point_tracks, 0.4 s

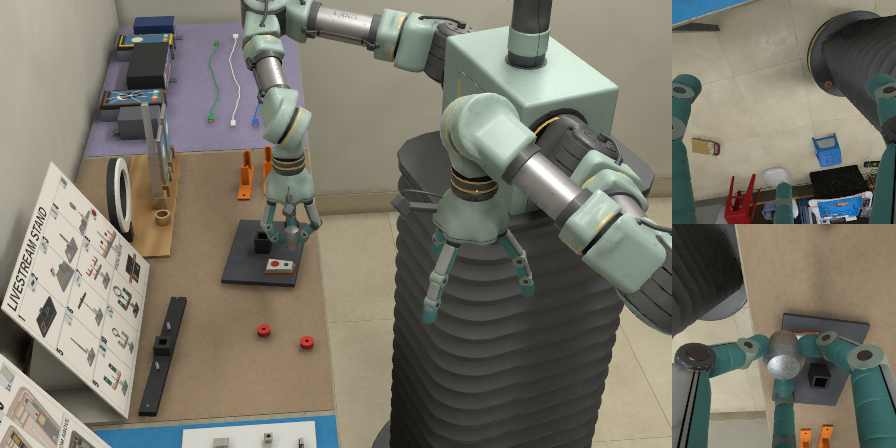R -84 20 1713, 1 81 58, -88 -27 39, 28, tips 0 -22 145, 18 11 145, -20 12 145. L 173 77 1207, 1 81 59, -35 -55 76, 142, tips 0 82 147, 71 -41 147, -71 -41 147. Base. Camera 1959, -1 -81 -59
0: (288.3, 180.2, 1.644)
1: (301.6, 236.8, 1.704)
2: (279.9, 229.8, 1.723)
3: (0.000, -0.022, 0.145)
4: (0.018, 0.011, 0.145)
5: (-0.020, 0.012, 0.145)
10: (471.0, 207.1, 1.137)
11: (437.8, 246.2, 1.269)
12: (493.2, 318.4, 1.146)
13: (0.000, 0.082, 0.147)
14: (0.071, -0.041, 0.147)
15: (-0.071, -0.041, 0.147)
base: (0.000, 0.000, 0.000)

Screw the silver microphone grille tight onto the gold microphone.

0: (287.0, 150.7, 1.690)
1: (298.0, 203.9, 1.758)
2: (281.2, 202.8, 1.762)
3: (0.000, 0.005, 0.130)
4: (-0.015, -0.009, 0.120)
5: (0.015, -0.007, 0.119)
10: (470.9, 207.1, 1.137)
11: (437.8, 246.1, 1.269)
12: (493.2, 318.3, 1.146)
